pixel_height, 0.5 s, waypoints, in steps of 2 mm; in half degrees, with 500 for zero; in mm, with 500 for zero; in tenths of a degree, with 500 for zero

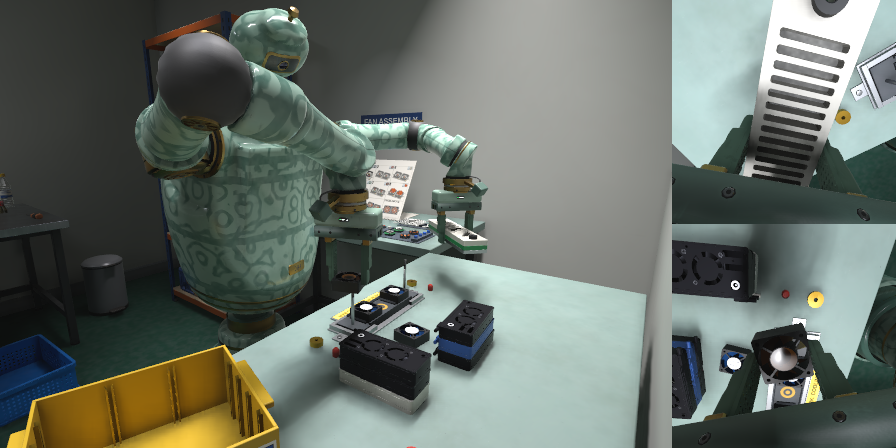R 20 241 647, 1 100 1, -94 0 33, 49. L 296 253 936, 0 100 -2, -100 0 -10, 56. Base. Camera 1179, 0 22 98, 100 1 0

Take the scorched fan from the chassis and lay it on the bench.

R300314463499461500488 L453236464500500500486 B500500500
